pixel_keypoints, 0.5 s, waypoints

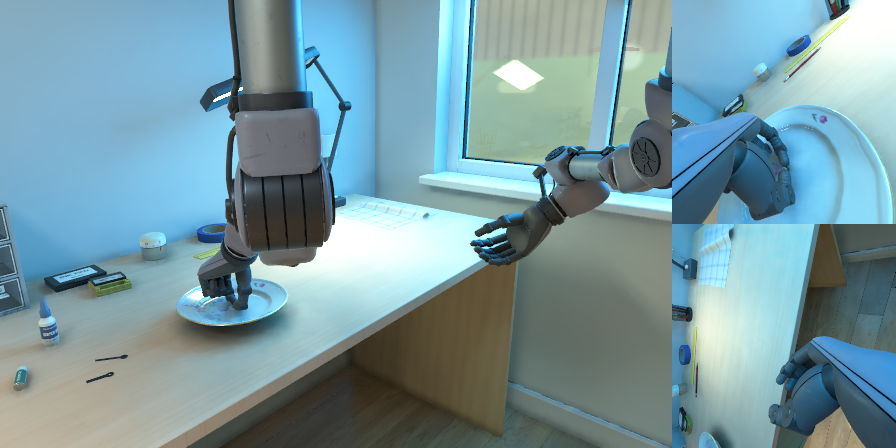R 305 32 1030, -97 22 -7, 9 64 76, 27, tips 15 26 124, 22 68 126, 5 68 125, -13 68 122, -33 69 110. L -194 159 921, 2 96 28, 70 19 -69, 0, tips 15 -35 108, 21 -54 110, 5 -45 63, -12 -43 55, -28 -40 51. Base. Camera 430, -2 -96 -29

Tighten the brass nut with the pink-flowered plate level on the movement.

R694502500643509498640532502t500501500i500500500m500500500r500501500l501500500 L394534504398626501399618507t501493497i499507496m500500500r500500500l500500500
